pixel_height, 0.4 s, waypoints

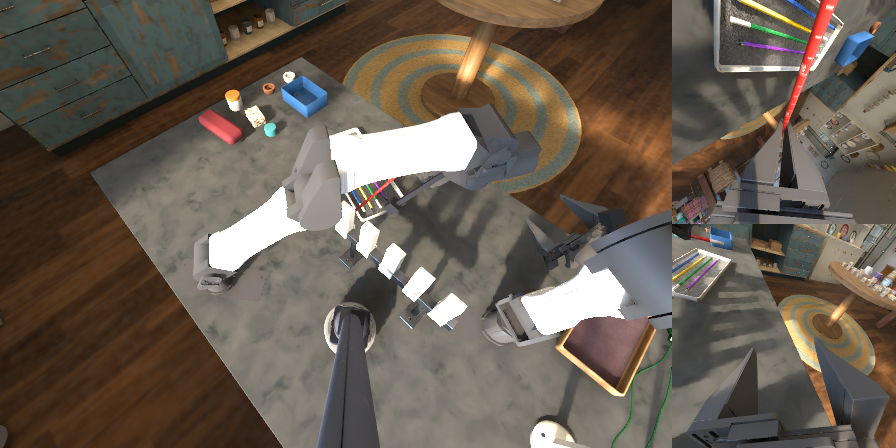R 430 505 307, -27 35 90, 77 -48 42, 75. L 163 490 417, -8 63 77, -47 -70 53, 5. Camera 627, 0 88 48, 100 0 0

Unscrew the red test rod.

R547210122500500500500 L409171117488502490532
